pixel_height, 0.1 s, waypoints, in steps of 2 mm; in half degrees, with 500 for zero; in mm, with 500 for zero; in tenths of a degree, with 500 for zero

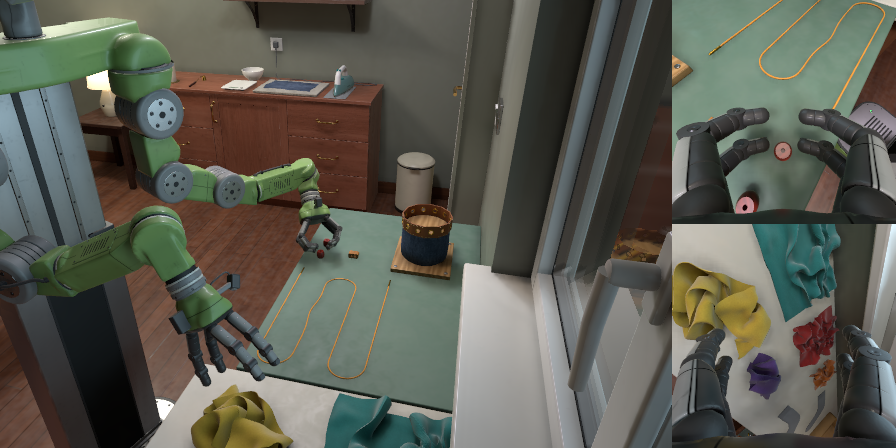R -162 613 605, 47 83 -30, 70 -55 -44, 126, tips 18 -74 147, 18 74 147, -18 74 147, -18 -74 147. L -39 797 1262, 23 67 -70, -95 0 -31, 28, tips 18 22 131, 18 -23 131, -18 -24 131, -18 23 131. Base. Camera 1638, 0 49 87, 100 0 0

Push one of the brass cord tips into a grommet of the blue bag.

R234371511502500501500t500500500i500500500m500500500r500500500 L323243436505509493494t500498500i500505500m500505500r500495500 B500500500
